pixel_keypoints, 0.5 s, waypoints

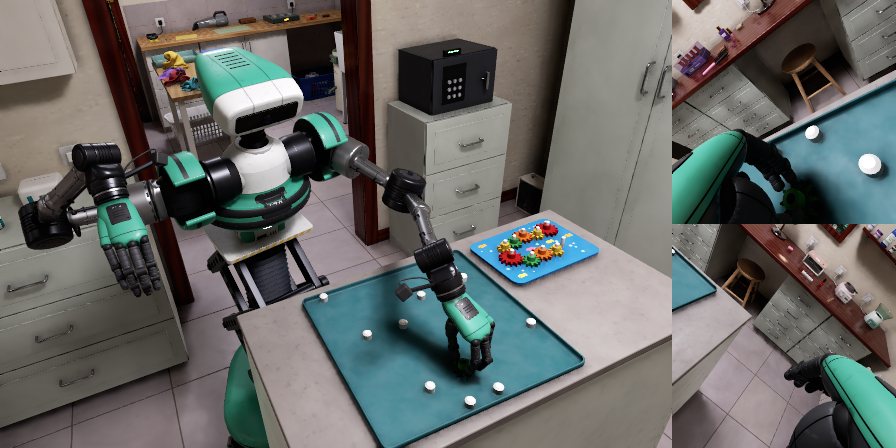R -354 84 901, 7 85 52, 50 43 -76, 96, tips 15 -12 123, 21 106 124, 4 106 125, -13 107 122, -28 104 102. L 258 273 971, 8 85 51, -60 -37 71, 24, tips 15 -27 125, 24 -66 126, 6 -66 126, -10 -40 66, -21 -39 59. Base. Camera 1665, -7 -85 -52

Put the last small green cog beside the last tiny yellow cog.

R292483500 L630635503622698494630706511t499494500i500507500m500510500r500500500l500500500 B500500500
